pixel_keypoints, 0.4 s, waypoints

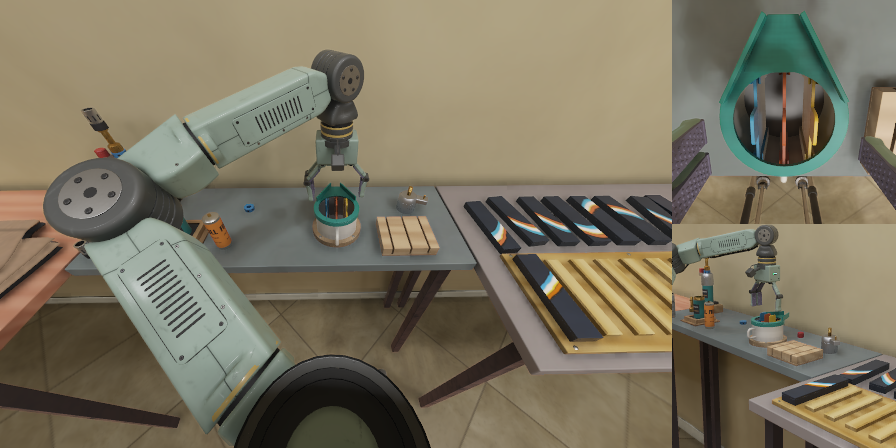R 1 -74 550, 0 71 71, 100 -1 1, 108. Camera 466, 0 -71 -71

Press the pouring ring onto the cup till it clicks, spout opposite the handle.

R500347417474427431525426431
